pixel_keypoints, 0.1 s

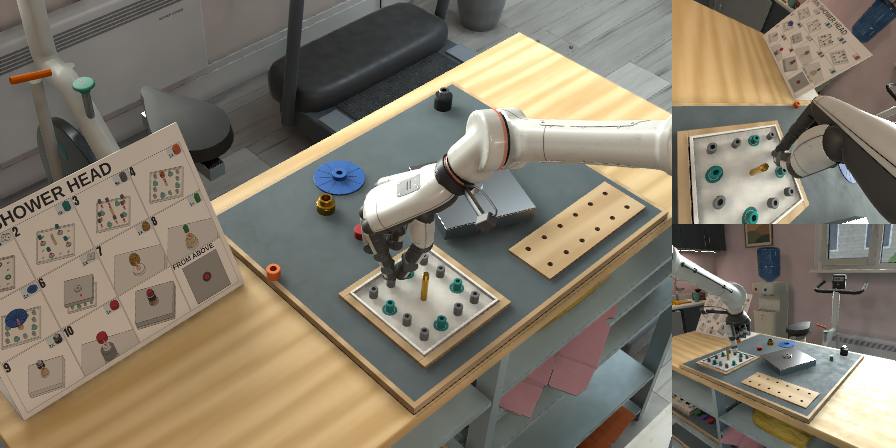R 91 73 1502, -1 71 70, -100 -5 4, 0, tips 21 55 176, 24 72 178, 9 63 93, -14 59 83, -31 58 75. Base. Camera 2008, 0 -72 -69

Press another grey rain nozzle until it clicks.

R563502509568581508553581508t501512497i501491497m500499502r500500501l501499502 B500500500
